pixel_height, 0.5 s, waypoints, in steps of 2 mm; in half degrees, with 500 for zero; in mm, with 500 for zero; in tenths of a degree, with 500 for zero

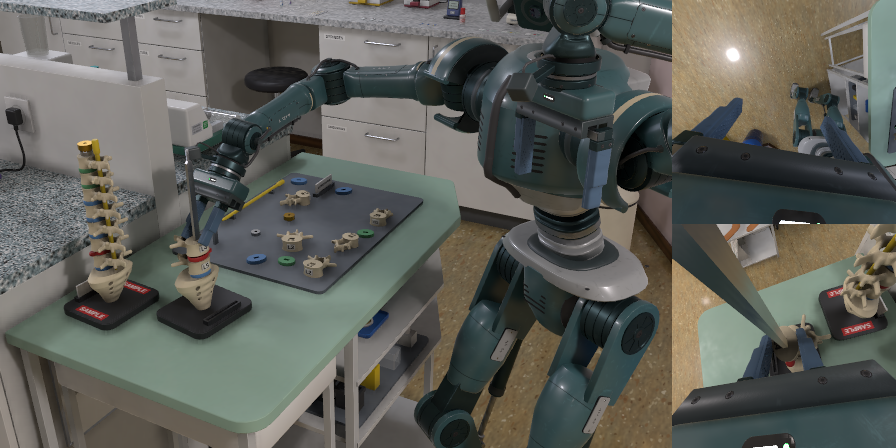R -276 665 1320, -41 74 -53, -80 -1 60, 35. L 257 378 880, 0 100 0, -46 0 89, 110. Base. Camera 1639, -1 44 90, 100 2 0

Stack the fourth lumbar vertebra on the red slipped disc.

R195237485501500500511 L555179631 B500500500
